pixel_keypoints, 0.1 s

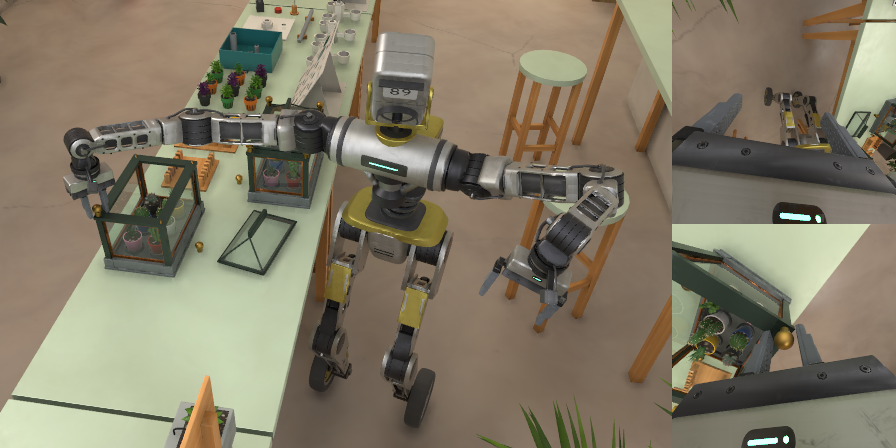R -623 -36 1698, -3 75 66, -78 39 -49, 33. L 343 154 1262, -27 66 70, -88 -46 9, 110. Base. Camera 1315, 4 -75 -66

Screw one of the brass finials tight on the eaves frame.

R252423500269469503256487497 L705561500 B500500500
